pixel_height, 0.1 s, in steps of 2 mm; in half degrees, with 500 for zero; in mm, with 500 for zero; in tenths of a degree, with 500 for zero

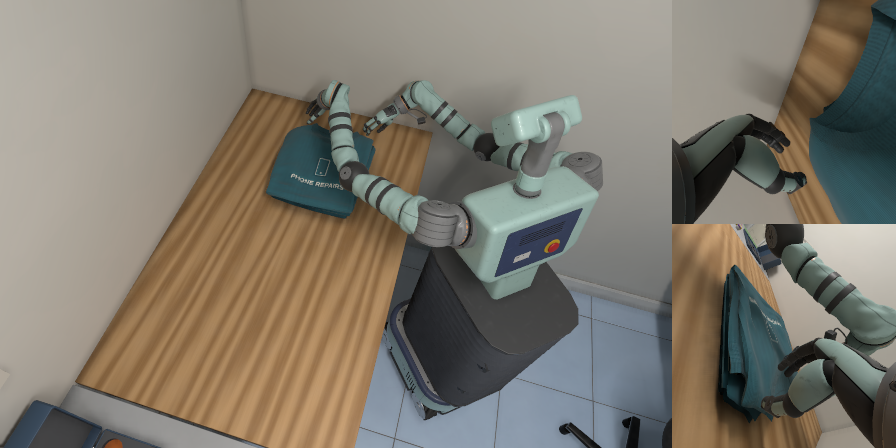R 188 1157 1163, -38 92 5, -82 -30 -49, 40, tips 13 13 104, 18 65 105, 3 66 105. L -35 1151 1215, -57 81 -13, -3 -18 -98, 39, tips 13 -14 104, 18 -65 105, 3 -66 105. Base. Camera 2061, 4 83 55, 100 -5 0

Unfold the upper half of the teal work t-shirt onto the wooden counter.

R372131451498503501501t500499500i500501500m500501500 L309117453500500500503t500502500i500498500m500498500 B500500500
